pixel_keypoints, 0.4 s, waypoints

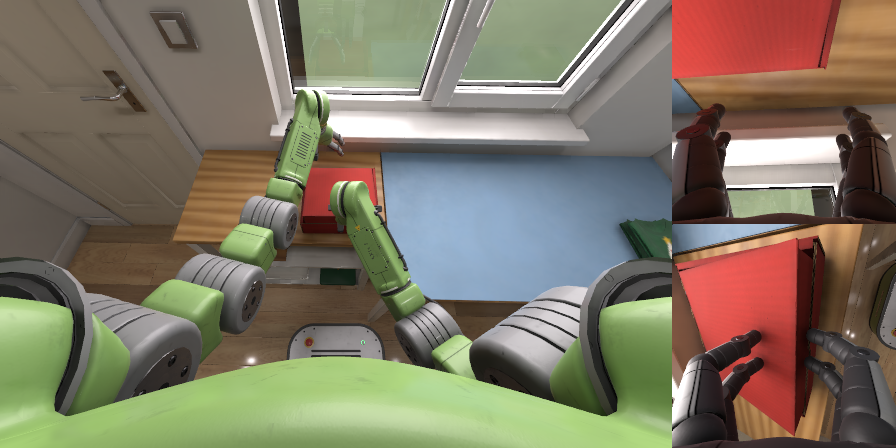R 33 -35 779, 1 7 100, -1 100 -7, 50, tips 18 -32 146, 18 33 146, -18 32 146, -18 -33 146. L -54 -269 851, 2 6 100, -99 -10 3, 126, tips 18 74 147, 18 -74 147, -18 -74 146, -18 74 147. Base. Head 0 62. Camera 778, 0 -47 -88

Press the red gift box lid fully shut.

R511468505509466509509501495t500499500i500501500m500501500r500503500 L461356447449371460489389449t500500501i500500500m500500500r500500499 B500500500
